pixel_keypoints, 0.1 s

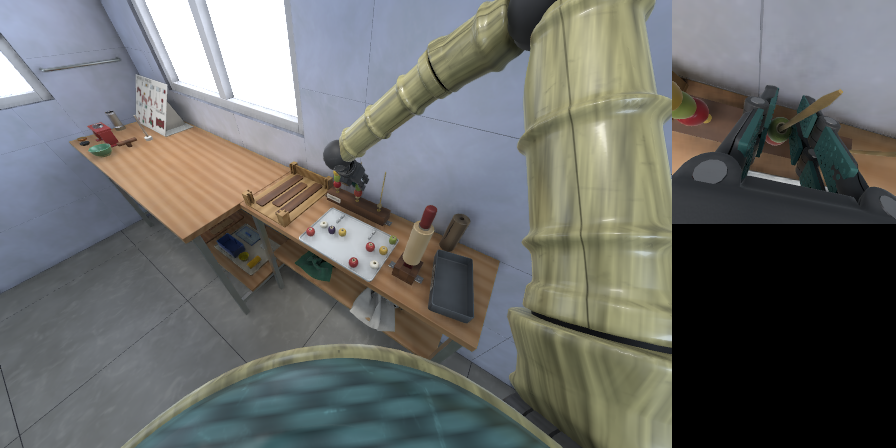R 93 -163 867, 38 16 91, 81 41 -41, 24. Head -6 46. Camera 643, 0 -70 -72

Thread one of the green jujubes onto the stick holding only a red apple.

R513420506519435502527440507
